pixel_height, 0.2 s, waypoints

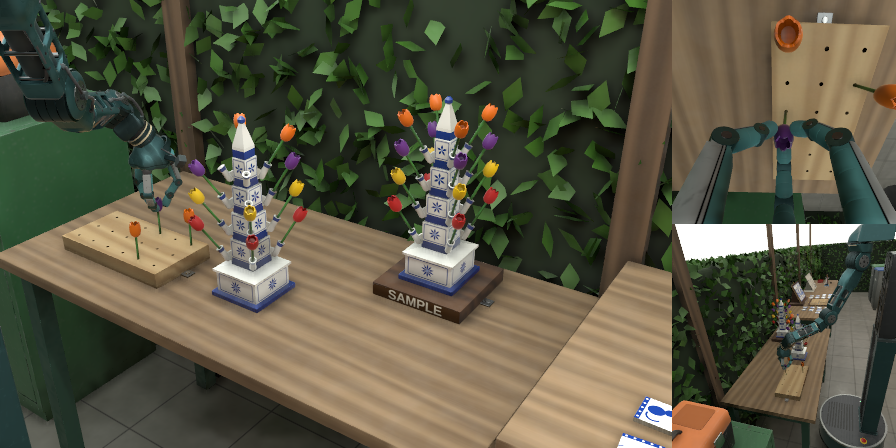R -414 722 1550, 0 100 0, -90 0 -44, 19, tips 0 -17 152, 15 8 152, -17 10 152. Base. Camera 836, -1 45 89, 100 1 0

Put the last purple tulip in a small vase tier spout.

R156199120500500500485t500508497i490493495m510494495 B500500500
